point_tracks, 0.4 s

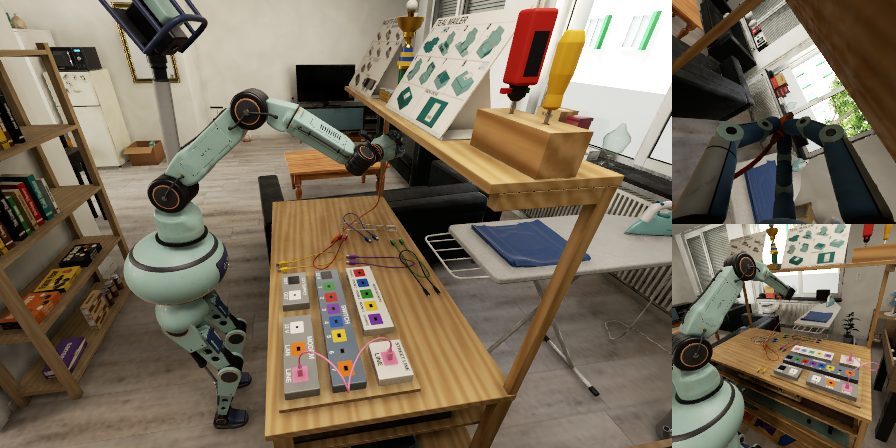R 221 -296 1145, 59 -40 70, 70 -18 -69, 6, tips 0 -13 145, 7 4 144, -11 7 145. Base. Camera 1580, 0 -87 -50
0: (379.7, 149.3, 1.061)
1: (392.9, 142.7, 1.154)
2: (398.9, 140.1, 1.136)
3: (0.000, -0.013, 0.145)
4: (0.007, 0.004, 0.144)
5: (-0.011, 0.007, 0.145)
base: (0.000, 0.000, 0.000)

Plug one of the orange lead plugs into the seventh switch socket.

0: (381.3, 149.8, 1.055)
1: (395.1, 142.6, 1.146)
2: (399.7, 140.6, 1.132)
3: (-0.001, -0.002, 0.139)
4: (0.006, 0.004, 0.144)
5: (0.002, -0.005, 0.135)
